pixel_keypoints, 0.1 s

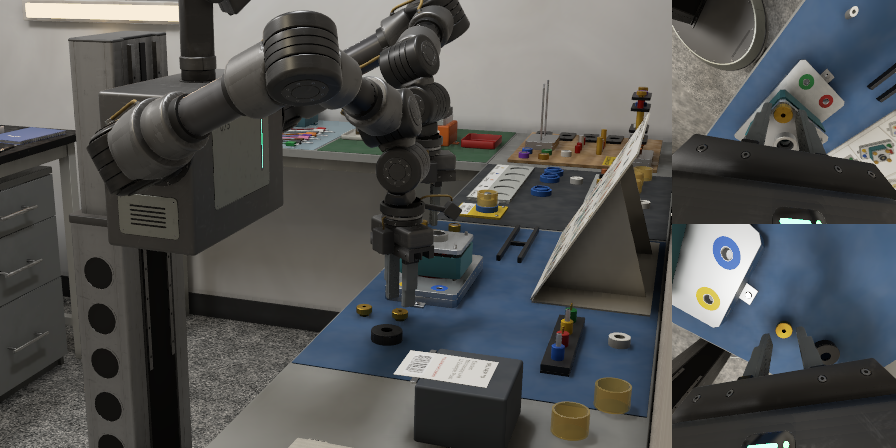R 102 112 1507, 0 96 28, 50 24 -83, 35. L 154 -9 1710, 0 96 28, 99 -4 15, 35. Base. Camera 566, 0 -96 -28

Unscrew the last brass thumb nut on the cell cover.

R564496500554596500572611500 L585394500598493492569489507 B500500500
